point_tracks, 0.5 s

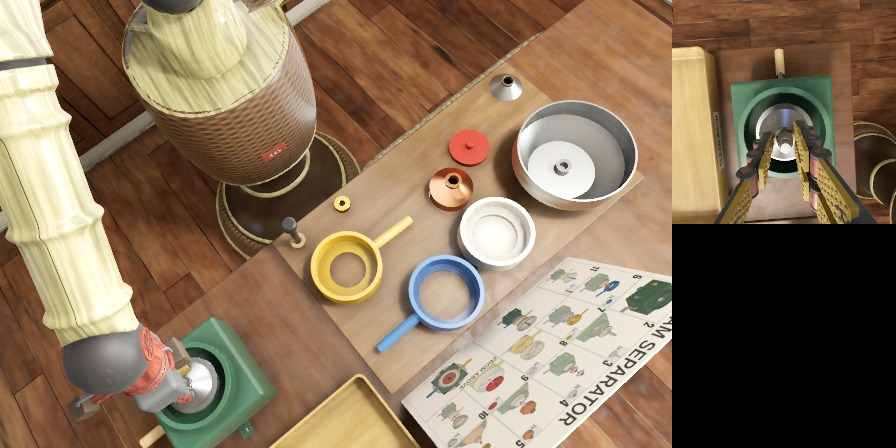R -240 246 745, -3 41 91, -59 -74 32, 25. Camera 939, -11 -34 -94
0: (155.4, 372.4, 0.636)
1: (186.9, 395.2, 0.738)
2: (172.5, 370.5, 0.752)

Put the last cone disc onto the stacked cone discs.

0: (155.7, 372.2, 0.636)
1: (189.6, 399.2, 0.736)
2: (170.4, 366.2, 0.755)
